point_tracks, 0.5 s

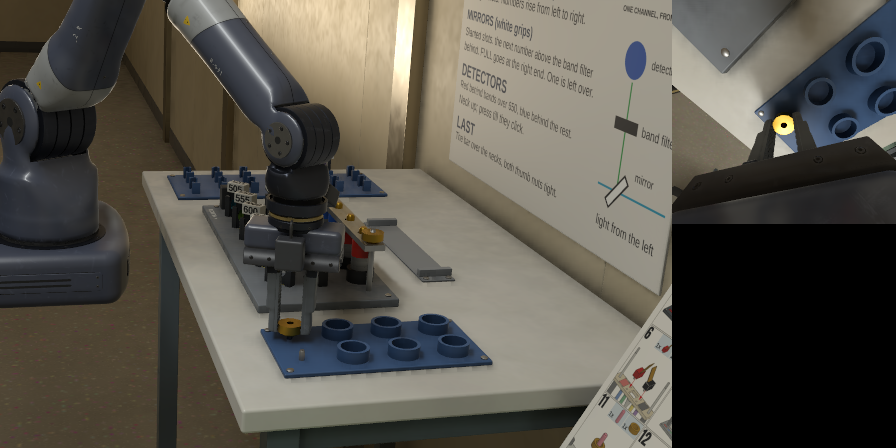R -54 115 1241, -6 96 28, 99 9 -9, 27. Base. Camera 505, 6 -95 -29
0: (294.7, 223.2, 1.208)
1: (269.8, 318.2, 1.244)
2: (309.0, 322.3, 1.239)
base: (0.000, 0.000, 0.000)

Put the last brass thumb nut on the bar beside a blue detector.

0: (299.1, 138.0, 1.199)
1: (285.6, 238.9, 1.228)
2: (301.6, 237.4, 1.237)
